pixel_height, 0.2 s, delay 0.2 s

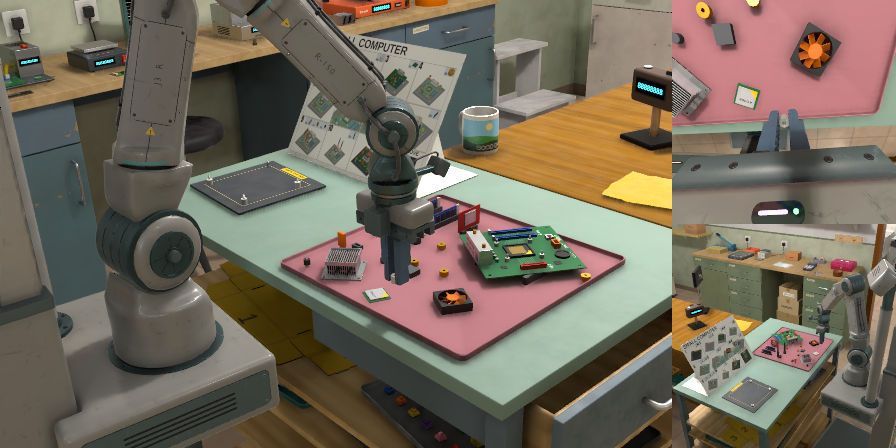R 57 556 1047, 1 100 0, 67 -1 -74, 11. Base. Camera 626, -2 41 91, 100 6 0

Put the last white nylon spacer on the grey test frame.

R365240071500499501489 B500500500
